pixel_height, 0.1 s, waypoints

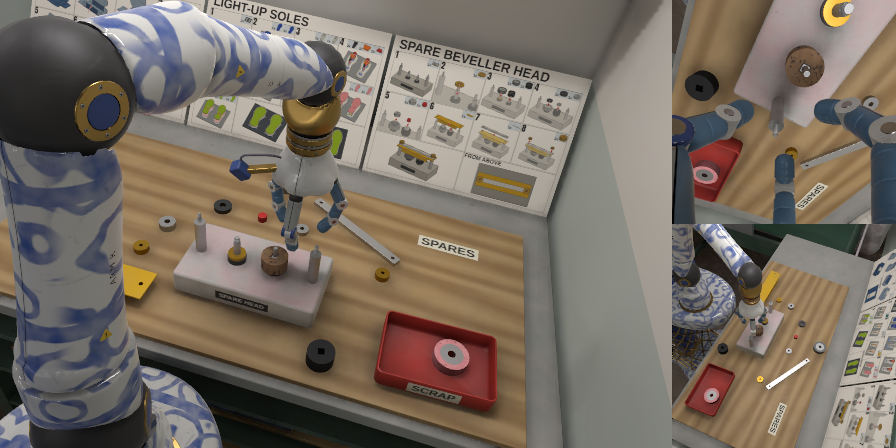R 15 548 582, 1 100 0, 26 0 97, 54, tips 0 -35 146, 31 18 147, -30 18 146. Base. Camera 721, 9 67 73, 99 -13 0

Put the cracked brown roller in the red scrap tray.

R282221169500503501499t500500499i500500500m500499500 B500500500
